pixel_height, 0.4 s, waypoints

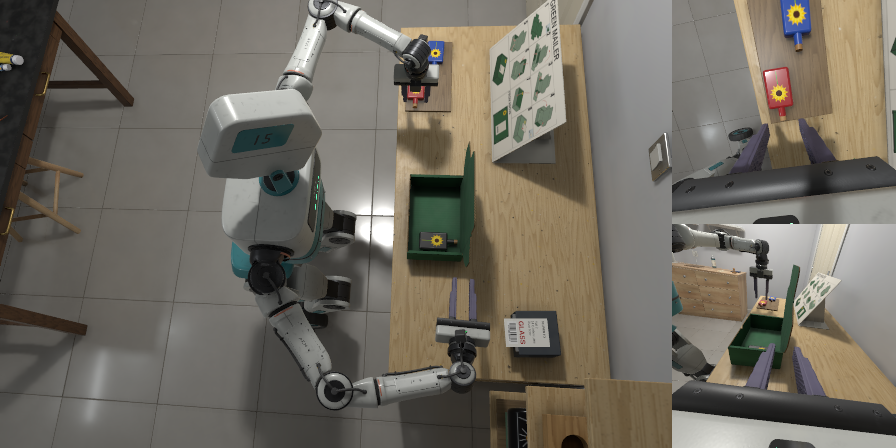R 174 1436 297, 12 34 93, 99 0 -12, 33. L 80 1523 921, 2 100 8, 99 -1 -11, 55. Base. Camera 1606, -11 94 31, 99 11 0

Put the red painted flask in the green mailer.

R462283170 L415096084501500500500 B500500500
